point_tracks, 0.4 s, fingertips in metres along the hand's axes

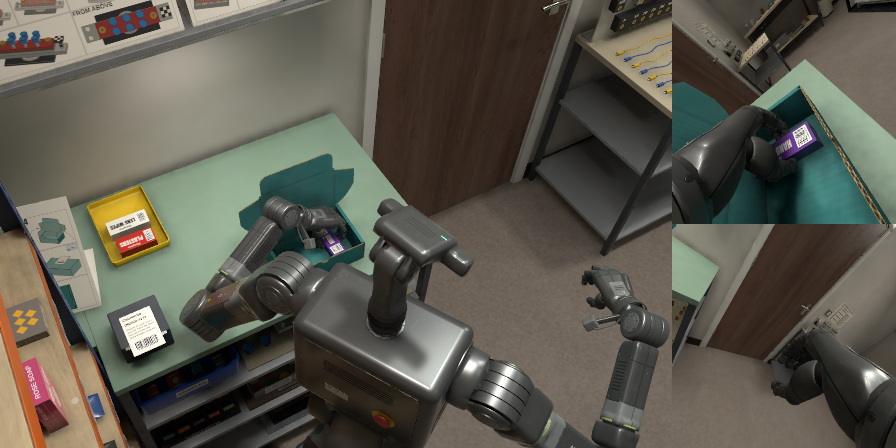R 596 157 1607, -6 23 97, -8 -97 23, 28, tips 15 26 124, 21 68 125, 4 68 125, -13 69 122, -28 71 109. L -16 44 1840, 10 56 82, -86 47 -21, 33, tips 15 -22 125, 24 -71 125, 6 -71 125, -10 -43 56, -22 -42 51. Base. Camera 2360, 2 -62 -78
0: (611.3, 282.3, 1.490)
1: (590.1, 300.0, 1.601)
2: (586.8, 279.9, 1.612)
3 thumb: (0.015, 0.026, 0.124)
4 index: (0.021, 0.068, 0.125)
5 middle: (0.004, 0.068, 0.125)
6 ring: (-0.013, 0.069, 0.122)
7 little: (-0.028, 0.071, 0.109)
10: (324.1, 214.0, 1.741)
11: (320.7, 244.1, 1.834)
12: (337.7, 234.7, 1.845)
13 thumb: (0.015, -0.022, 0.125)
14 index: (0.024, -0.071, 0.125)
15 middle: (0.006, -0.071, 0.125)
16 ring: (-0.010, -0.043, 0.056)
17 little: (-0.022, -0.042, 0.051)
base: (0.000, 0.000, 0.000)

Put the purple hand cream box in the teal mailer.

0: (611.3, 282.3, 1.490)
1: (590.1, 300.0, 1.602)
2: (586.8, 279.9, 1.612)
6 ring: (-0.012, 0.068, 0.122)
10: (324.1, 213.9, 1.741)
11: (320.0, 244.4, 1.833)
12: (338.3, 234.3, 1.846)
13 thumb: (0.016, -0.021, 0.125)
14 index: (0.023, -0.073, 0.125)
15 middle: (0.006, -0.073, 0.125)
17 little: (-0.021, -0.041, 0.051)
